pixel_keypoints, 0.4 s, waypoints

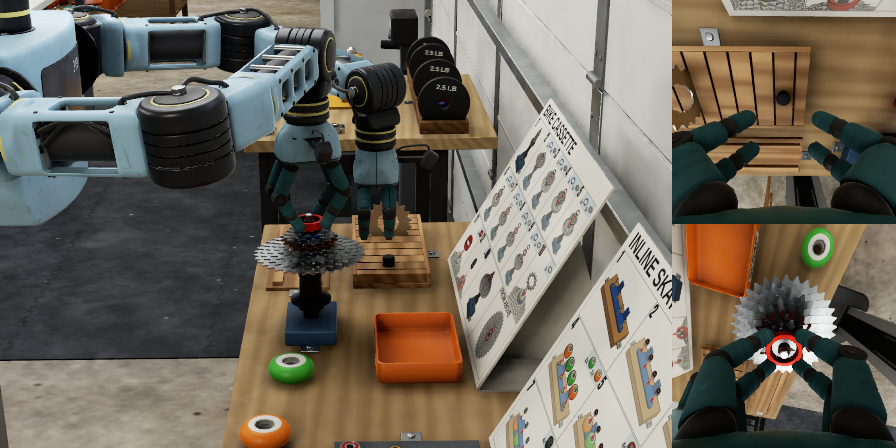R -36 -10 1499, 1 94 35, -95 12 -27, 21, tips 19 -18 130, 19 19 131, -19 17 130, -19 -17 130. L 60 11 1689, 2 94 35, -1 35 -94, 51, tips 18 33 117, 19 -34 117, -19 -33 117, -19 33 117. Base. Camera 682, -2 -94 -35

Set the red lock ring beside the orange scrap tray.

R470359500473483504470493496t500508498i500486495m500489496r500512496 L538396500539521501538498499t500500500i500500499m500500500r500500500 B500500500
